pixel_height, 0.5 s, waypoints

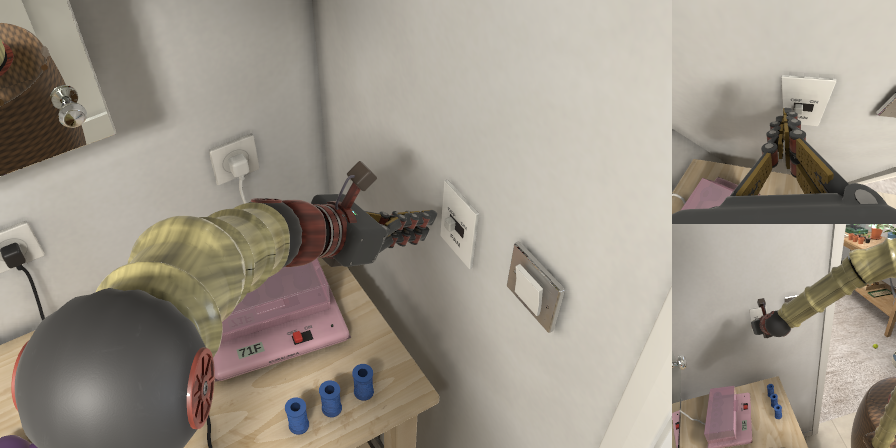R 71 785 700, 67 54 51, 62 -2 -79, 0. Camera 1120, -4 74 67, 100 6 0

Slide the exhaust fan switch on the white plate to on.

R432224327501498500500
